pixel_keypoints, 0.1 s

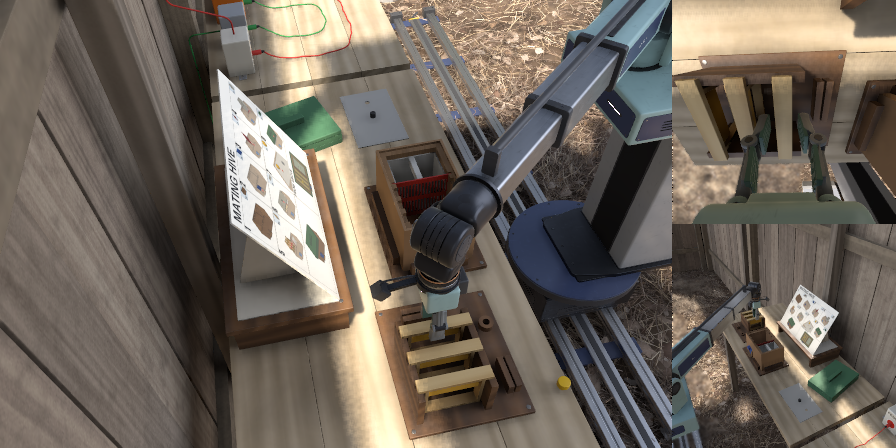R 168 169 993, 7 66 75, -19 -73 66, 36. Camera 987, -7 -66 -75

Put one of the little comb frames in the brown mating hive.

R599584500598656507592632493
